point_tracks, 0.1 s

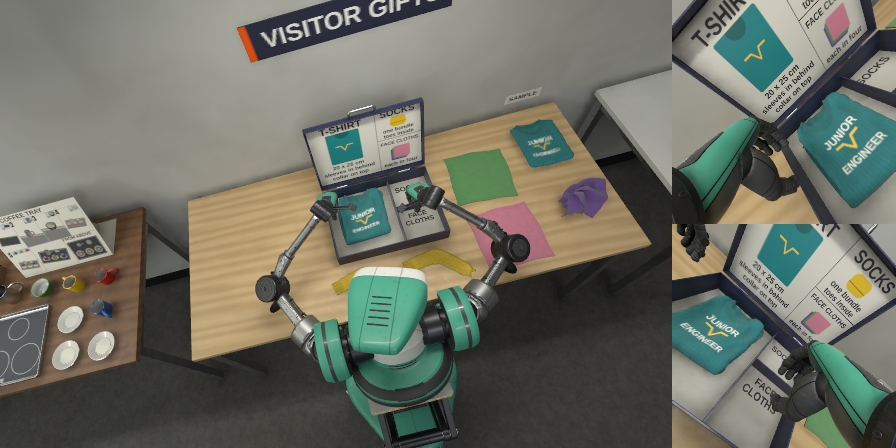R 294 -73 1452, 15 47 87, -33 -81 49, 30, tips 15 24 124, 21 69 125, 4 69 125, -12 70 122, -28 72 109. L -4 -52 1507, 16 44 88, 2 89 -45, 46, tips 14 -16 124, 21 -77 125, 4 -78 125, -13 -78 121, -28 -80 109. Base. Camera 2270, -16 -46 -87
0: (413.7, 186.2, 1.348)
1: (415.7, 208.9, 1.440)
2: (410.0, 198.5, 1.464)
3: (0.015, 0.024, 0.124)
4: (0.021, 0.069, 0.125)
5: (0.004, 0.069, 0.125)
6: (-0.012, 0.070, 0.122)
7: (-0.028, 0.072, 0.109)
10: (328.7, 194.2, 1.401)
11: (334.1, 217.2, 1.493)
12: (333.8, 202.4, 1.522)
13: (0.014, -0.016, 0.124)
14: (0.021, -0.077, 0.125)
15: (0.004, -0.078, 0.125)
16: (-0.013, -0.078, 0.121)
17: (-0.028, -0.080, 0.109)
base: (0.000, 0.000, 0.000)

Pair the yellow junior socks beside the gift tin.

0: (413.7, 186.2, 1.348)
1: (415.7, 208.9, 1.440)
2: (410.0, 198.5, 1.465)
3: (0.015, 0.025, 0.124)
4: (0.021, 0.068, 0.125)
6: (-0.012, 0.069, 0.122)
7: (-0.028, 0.071, 0.109)
10: (328.4, 196.0, 1.396)
11: (333.8, 219.4, 1.486)
12: (333.8, 204.6, 1.516)
13: (0.015, -0.016, 0.124)
17: (-0.028, -0.079, 0.109)
